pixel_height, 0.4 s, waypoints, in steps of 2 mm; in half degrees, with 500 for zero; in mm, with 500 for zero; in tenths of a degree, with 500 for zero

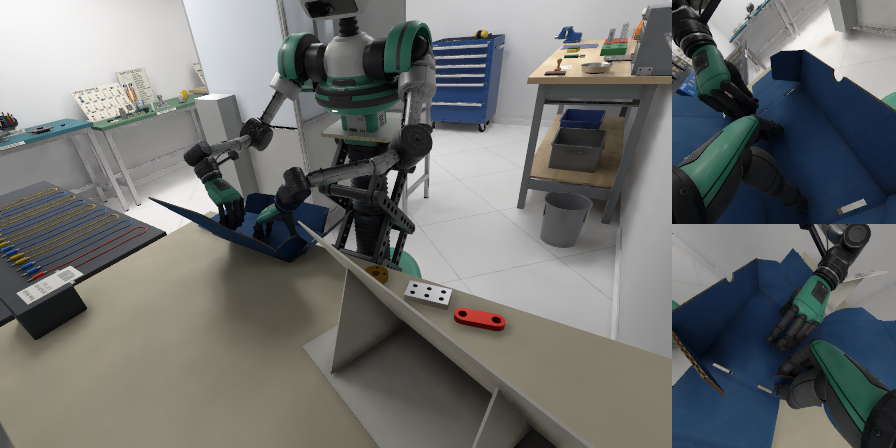R -348 485 877, -6 100 -6, 76 0 -65, 0, tips 15 39 124, 21 52 125, 4 52 124, -13 52 121, -28 52 109. L -213 518 821, -2 100 2, 85 3 -53, 96, tips 15 12 123, 21 -104 125, 3 -109 125, -13 -107 122, -28 -103 103. Base. Camera 1333, -6 51 86, 99 11 0

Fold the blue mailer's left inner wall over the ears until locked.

R243226413493511506500t502516494i499492497m500497499r500497499l500499500 L281239404500500498493t501497501i500498500m499504501r500500500l500499499 B500500500
